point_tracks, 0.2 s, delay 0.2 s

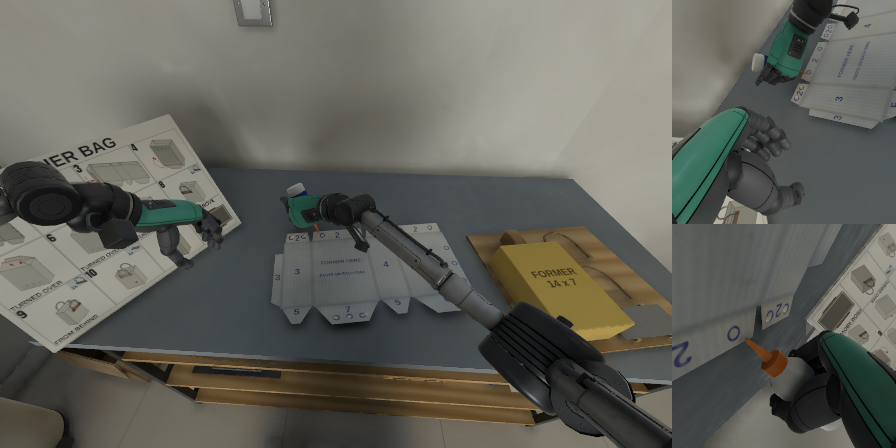R -83 -52 673, -17 -43 89, -90 44 4, 2, tips 15 34 122, 22 52 124, 4 49 122, -12 54 120, -27 88 110. L -249 52 470, 2 73 69, -56 58 -60, 40, tips 15 -19 124, 21 -75 125, 4 -74 125, -13 -75 122, -27 -77 109. Base. Head 0 34. Camera 495, 0 -71 -70
0: (307.0, 222.4, 0.566)
1: (307.1, 201.3, 0.672)
2: (299.9, 205.0, 0.673)
3: (0.015, 0.034, 0.122)
4: (0.022, 0.052, 0.124)
5: (0.004, 0.049, 0.122)
6: (-0.012, 0.054, 0.120)
7: (-0.027, 0.088, 0.110)
10: (169.9, 200.1, 0.387)
11: (185.4, 262.4, 0.452)
12: (213.8, 241.3, 0.488)
13: (0.015, -0.019, 0.124)
14: (0.021, -0.075, 0.125)
15: (0.004, -0.074, 0.125)
16: (-0.013, -0.075, 0.122)
17: (-0.027, -0.077, 0.109)
base: (0.000, 0.000, 0.000)
head: (-0.002, 0.593)

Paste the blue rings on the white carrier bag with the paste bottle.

0: (310.4, 224.7, 0.573)
1: (310.0, 203.6, 0.679)
2: (303.3, 206.9, 0.680)
3: (0.017, 0.045, 0.119)
4: (0.021, 0.045, 0.121)
5: (0.004, 0.049, 0.123)
6: (-0.012, 0.052, 0.120)
7: (-0.027, 0.089, 0.109)
10: (169.8, 200.0, 0.388)
11: (185.3, 262.2, 0.452)
12: (213.6, 241.2, 0.488)
13: (0.015, -0.020, 0.124)
14: (0.021, -0.074, 0.125)
17: (-0.028, -0.078, 0.109)
